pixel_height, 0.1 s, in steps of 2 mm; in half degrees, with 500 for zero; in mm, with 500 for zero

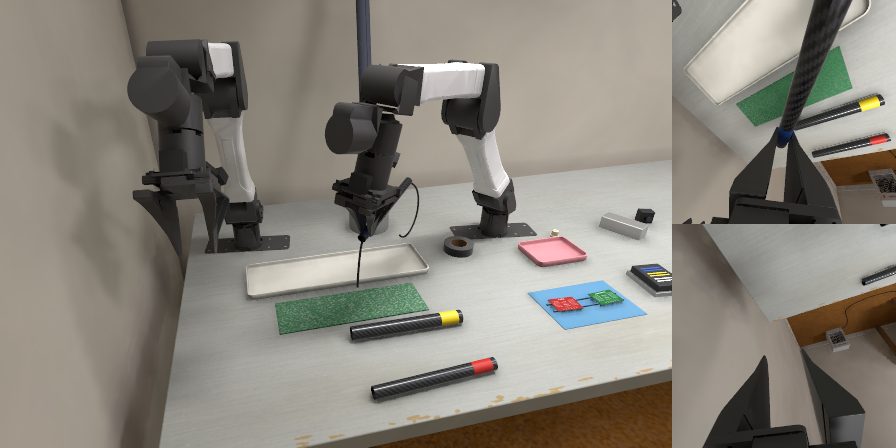R -200 302 524, 6 84 -54, 100 -2 8, 44. L 47 366 685, -22 97 -10, 85 14 -50, 15. Camera 1325, -1 46 89, 100 3 0

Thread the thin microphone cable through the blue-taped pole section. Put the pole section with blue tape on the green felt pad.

L345233473492529501490
